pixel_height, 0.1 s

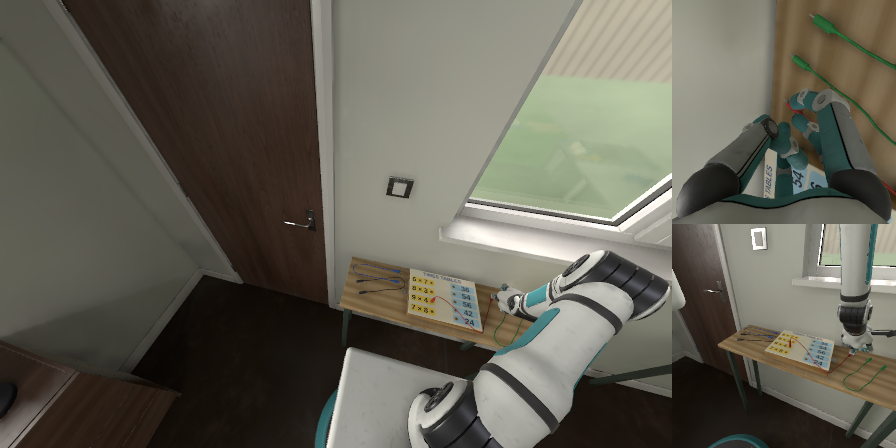R 730 927 412, 41 77 49, -80 56 -20, 27, tips 0 28 100, 23 -8 147, 11 15 147, -11 15 146, -24 -8 147. Base. Camera 1017, 0 74 67, 100 0 0

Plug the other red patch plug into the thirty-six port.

R503298079486471482500t500500500i500500500m500500500r500501500l500500500 B500500500
